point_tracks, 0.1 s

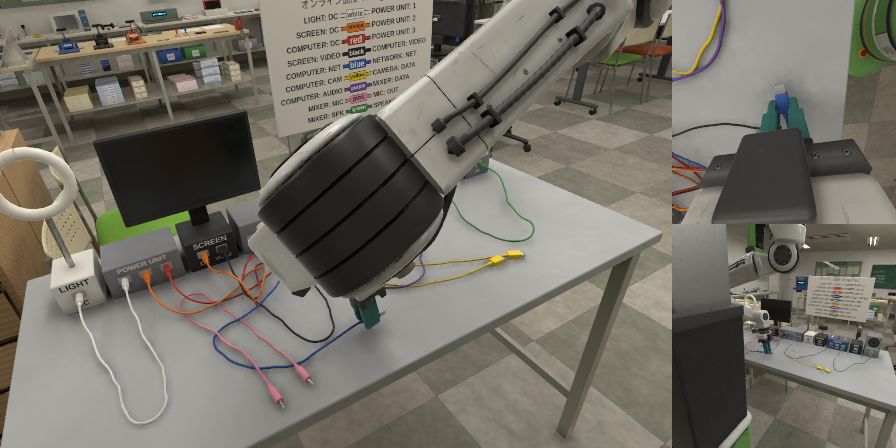R 54 160 744, 24 76 60, 52 42 -74, 16. Base. Camera 1371, -7 -85 -53
0: (351.0, 266.5, 0.672)
1: (360.2, 308.5, 0.758)
2: (372.0, 320.4, 0.731)
base: (0.000, 0.000, 0.000)

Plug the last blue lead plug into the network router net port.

0: (366.9, 243.1, 0.691)
1: (374.6, 288.2, 0.773)
2: (382.5, 293.4, 0.760)
